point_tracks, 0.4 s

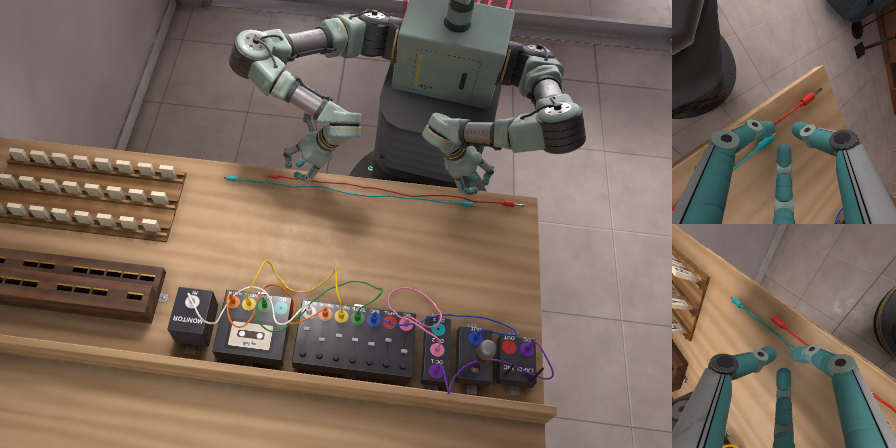R -107 -152 1733, -54 36 76, 84 35 42, 22, tips 0 -19 147, 16 10 146, -17 9 146. L 374 -109 1716, 51 47 72, 86 -18 -49, 24, tips 0 19 147, 18 -10 147, -17 -10 147. Base. Camera 1511, 1 -50 -87
0: (318.2, 145.8, 1.642)
1: (288.3, 163.2, 1.725)
2: (301.7, 169.2, 1.742)
3: (0.000, -0.019, 0.147)
4: (0.016, 0.010, 0.146)
5: (-0.017, 0.009, 0.146)
10: (459.4, 157.0, 1.630)
11: (484.2, 179.9, 1.706)
12: (468.3, 183.4, 1.727)
13: (0.000, 0.019, 0.147)
14: (0.018, -0.010, 0.147)
15: (-0.017, -0.010, 0.147)
base: (0.000, 0.000, 0.000)

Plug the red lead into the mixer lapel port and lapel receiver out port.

0: (318.0, 145.9, 1.642)
1: (288.2, 163.3, 1.725)
2: (301.5, 169.2, 1.742)
4: (0.017, 0.009, 0.147)
5: (-0.016, 0.009, 0.146)
10: (459.0, 157.0, 1.630)
11: (483.8, 179.9, 1.706)
12: (468.1, 183.4, 1.727)
13: (0.000, 0.020, 0.146)
14: (0.017, -0.010, 0.147)
base: (-0.004, 0.044, -0.021)
